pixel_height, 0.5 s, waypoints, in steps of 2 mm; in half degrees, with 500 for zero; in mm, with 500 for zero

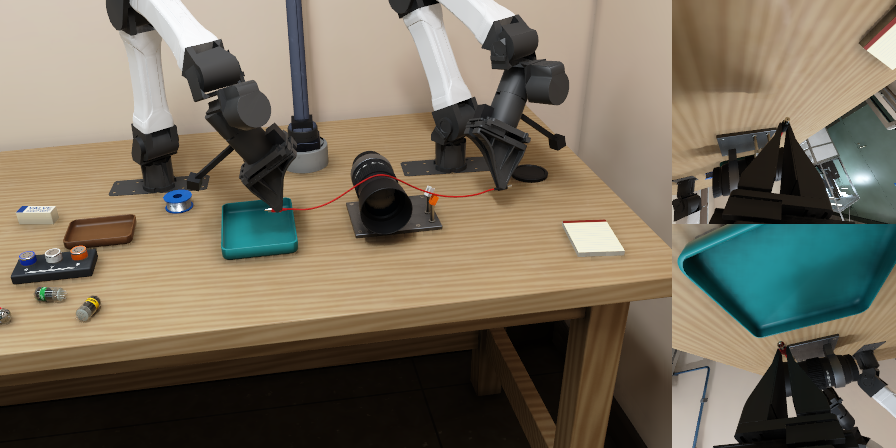R -131 588 1112, 58 82 2, -3 -1 100, 8. L 271 604 1190, -40 78 -48, 29 -39 -87, 7. Camera 1461, -2 49 87, 100 5 0

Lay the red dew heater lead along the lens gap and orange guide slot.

R301211425501498500496 L494197414499501501493
